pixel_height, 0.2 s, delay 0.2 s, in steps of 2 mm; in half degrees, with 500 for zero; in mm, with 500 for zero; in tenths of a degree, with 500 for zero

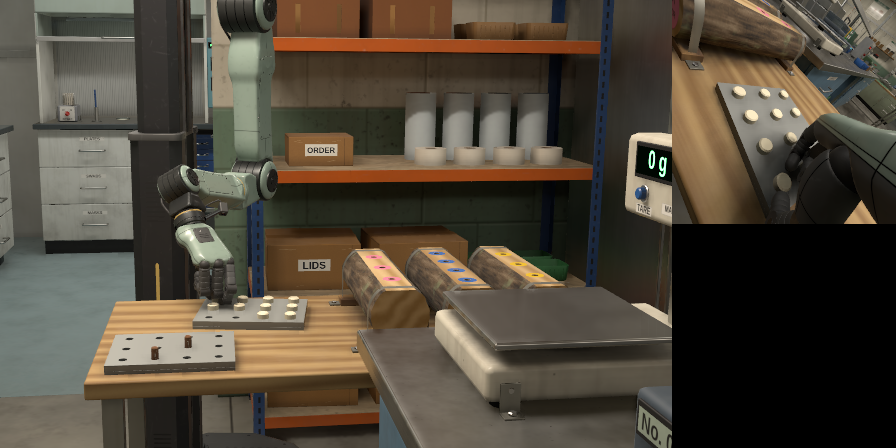R -241 489 1722, 0 100 0, 56 0 -83, 17, tips 22 31 129, 23 81 130, 8 52 89, -13 48 79. Base. Camera 1302, 0 18 98, 100 -1 0

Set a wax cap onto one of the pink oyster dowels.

R215303406500500500495t500505499i500496501r500500499 B500500500
